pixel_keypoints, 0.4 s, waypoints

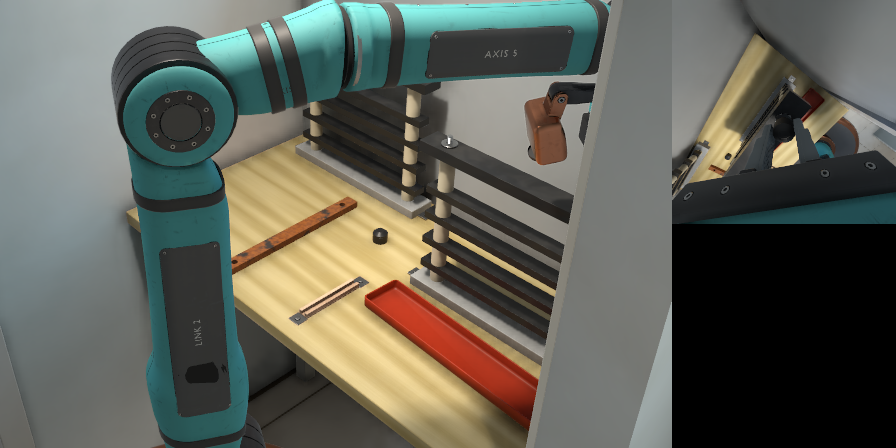R 357 -41 1156, -1 82 58, 5 58 -82, 27. Camera 945, 0 -82 -57

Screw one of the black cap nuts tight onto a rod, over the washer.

R781346507759452503768475510
